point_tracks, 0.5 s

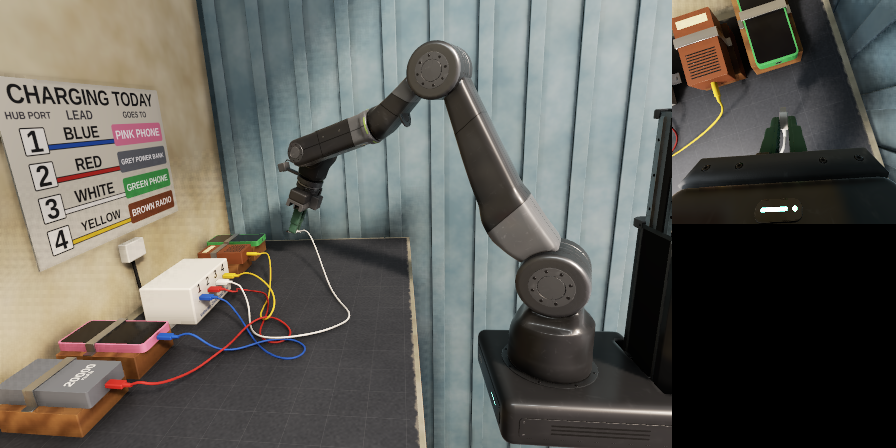R -113 9 1099, -32 86 39, 36 -27 89, 11. Base. Camera 371, -7 -96 -26
0: (306.6, 187.3, 1.051)
1: (291.4, 227.9, 1.085)
2: (296.5, 224.7, 1.113)
base: (0.000, 0.000, 0.000)

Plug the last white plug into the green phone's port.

0: (289.7, 196.6, 1.096)
1: (275.8, 235.9, 1.124)
2: (277.8, 233.8, 1.143)
